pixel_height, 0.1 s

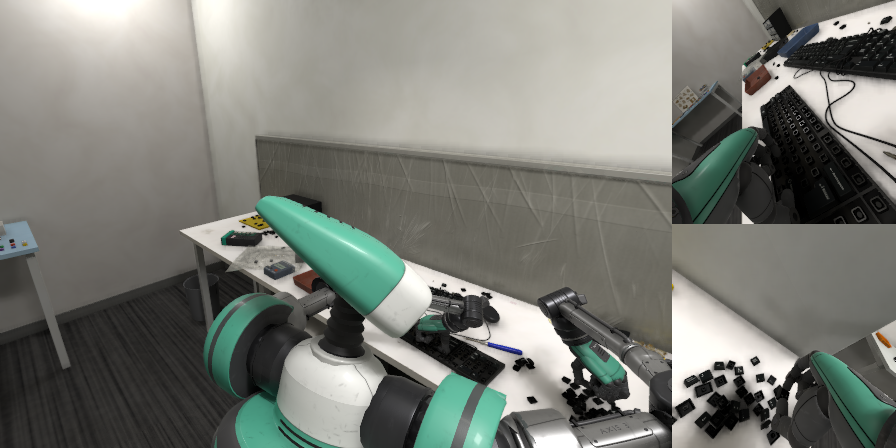R 567 618 604, 0 100 2, 66 1 -75, 4, tips 18 33 106, 19 59 108, 6 44 64, -10 42 58, -22 41 52. L 273 686 862, -5 100 7, 65 8 -76, 30, tips 14 -16 107, 15 -80 111, 6 -43 74, -10 -40 66, -21 -39 59. Base. Camera 702, 0 33 95, 100 1 0

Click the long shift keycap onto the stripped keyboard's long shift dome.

R593393084500500500497t500502499i501497498m500500500r500499501l500500500 L429348001501500503501t503498501i500503498m500500500r500500500l499500499 B500500500
